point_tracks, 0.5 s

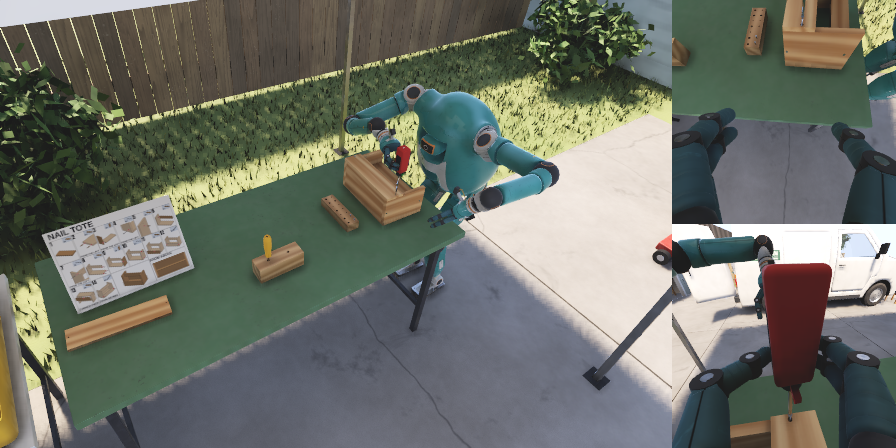R 267 -240 1817, 39 77 -50, -91 23 -35, 34, tips 0 -19 141, 12 32 148, -12 32 148. L 401 -23 1680, -45 26 85, 80 -30 52, 107, tips 0 63 146, 12 -61 147, -12 -61 147. Base. Camera 1359, 5 -73 -68
0: (388.0, 142.9, 1.877)
1: (407.3, 162.0, 1.827)
2: (395.8, 164.5, 1.807)
3: (0.000, -0.019, 0.141)
4: (0.012, 0.032, 0.148)
5: (-0.012, 0.032, 0.148)
10: (465.7, 207.3, 1.577)
11: (454.4, 211.8, 1.712)
12: (431.3, 221.8, 1.647)
13: (0.000, 0.063, 0.146)
14: (0.012, -0.061, 0.147)
15: (-0.012, -0.061, 0.147)
base: (0.000, 0.000, 0.000)

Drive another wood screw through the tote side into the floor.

0: (388.5, 143.9, 1.880)
1: (406.1, 163.5, 1.827)
2: (397.7, 165.4, 1.814)
3: (0.000, 0.016, 0.120)
4: (0.012, -0.006, 0.134)
5: (-0.012, -0.007, 0.134)
10: (465.6, 207.4, 1.577)
11: (454.3, 211.8, 1.712)
12: (431.1, 222.0, 1.646)
